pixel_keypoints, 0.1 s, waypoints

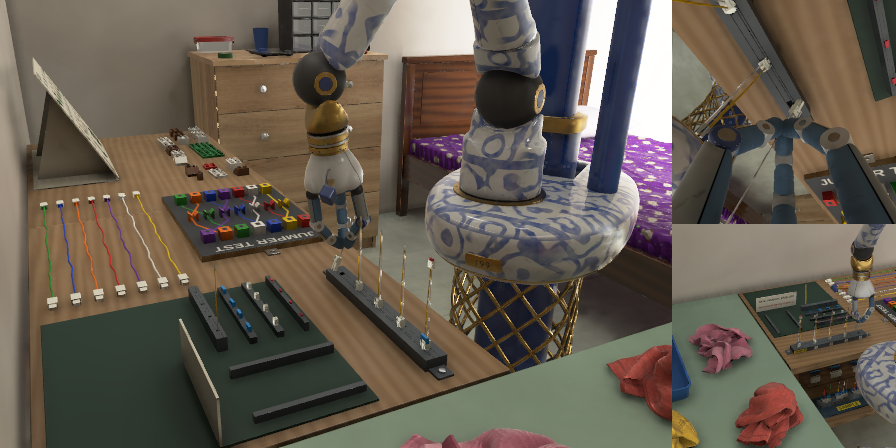R 11 24 938, 13 89 44, -82 -14 55, 0, tips 0 -8 146, 5 2 145, -7 4 146. Camera 430, 1 -93 -36

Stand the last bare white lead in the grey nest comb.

R480426493511524499498523503t500503499i499500499m503496498
